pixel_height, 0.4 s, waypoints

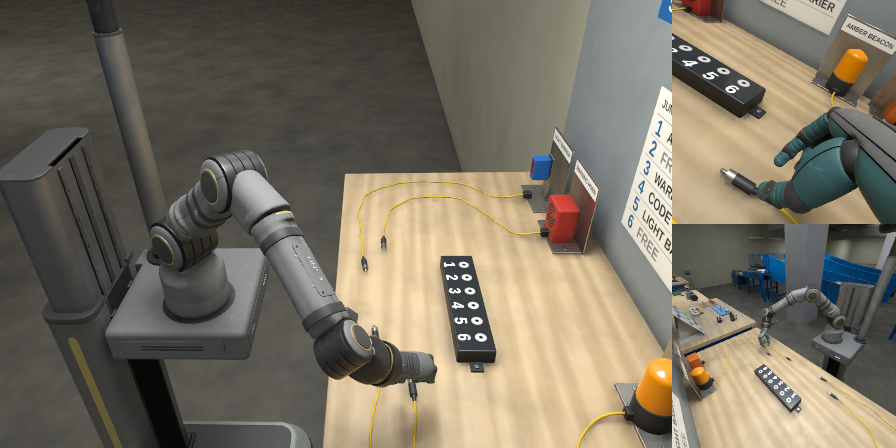R 96 707 605, 2 92 40, 100 -3 2, 10, tips 12 23 105, 13 55 105, 5 37 62. Base. Camera 773, -2 55 83, 100 4 0

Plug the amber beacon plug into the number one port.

R412389009504502504501t500500500i500501500m500500499 B500500500
